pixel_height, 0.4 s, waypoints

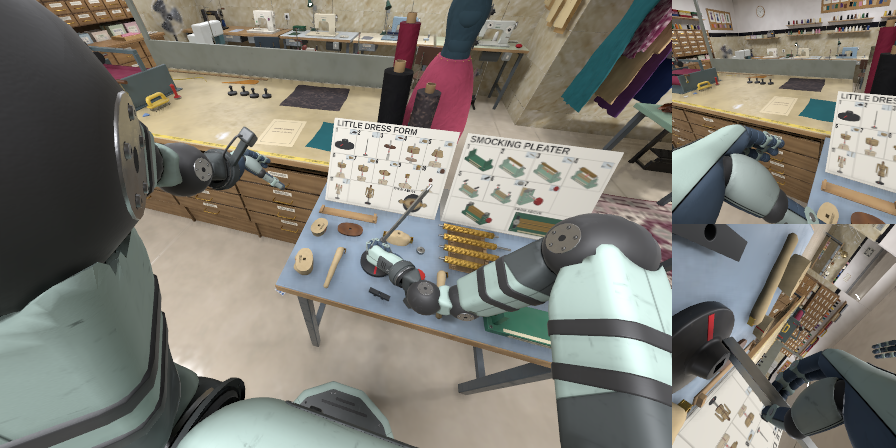R 124 513 377, 20 30 93, -97 -6 23, 9, tips 12 26 104, 20 50 105, 7 47 105, -8 36 47. L -138 293 404, 62 70 35, 49 1 -87, 81, tips 13 10 103, 18 -89 104, 3 -89 105, -11 -90 102. Base. Head 15 49. Camera 614, 0 75 66, 100 0 0

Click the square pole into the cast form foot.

R379244097500500500491t503528488i498488495m497487493r500499501 L271172321 B500500500
